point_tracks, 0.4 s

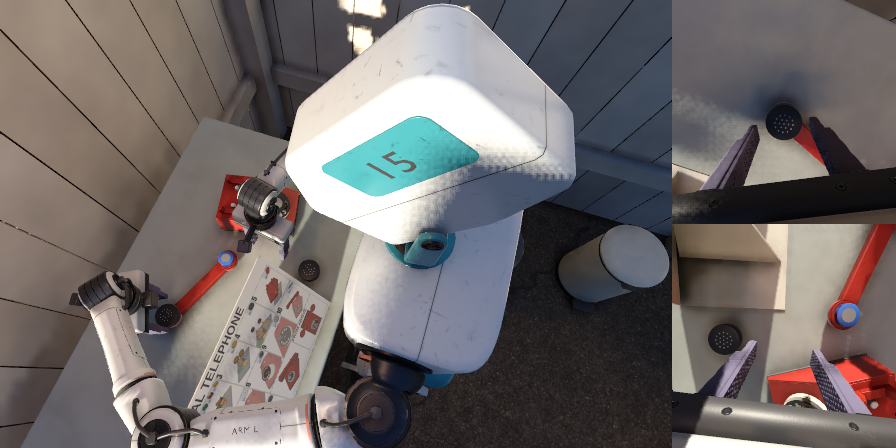R -170 57 1012, -7 43 90, -89 -43 14, 77. L -425 217 973, 1 36 93, -17 -92 35, 72. Base. Camera 1058, -1 -36 -93
0: (263.3, 225.7, 0.903)
1: (284.6, 254.0, 1.005)
2: (251.3, 237.2, 1.018)
10: (137.2, 303.8, 0.861)
11: (160.2, 293.6, 0.989)
12: (160.8, 331.3, 0.957)
base: (0.000, 0.000, 0.000)

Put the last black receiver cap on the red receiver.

0: (296.9, 245.5, 0.895)
1: (319.2, 267.4, 1.000)
2: (283.8, 253.9, 1.014)
10: (137.1, 303.8, 0.861)
11: (160.1, 293.6, 0.989)
12: (160.7, 331.4, 0.956)
